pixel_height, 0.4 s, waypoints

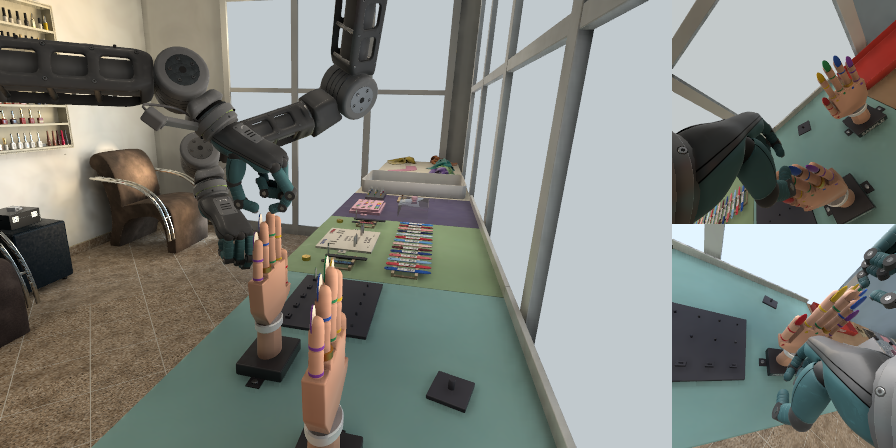R -184 294 700, -5 100 6, 68 8 -73, 6, tips 18 32 106, 18 62 108, 7 43 75, -10 40 66. L -103 156 581, 9 98 15, -97 6 22, 7, tips 17 -31 107, 18 -62 108, 6 -44 69, -10 -42 61. Camera 425, 1 28 96, 100 -2 0

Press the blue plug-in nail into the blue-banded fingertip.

R235266131500500500499t500500500i500499500m500500500r500500500 L270214269482500506499t500499500i500500500m500501505r500502504
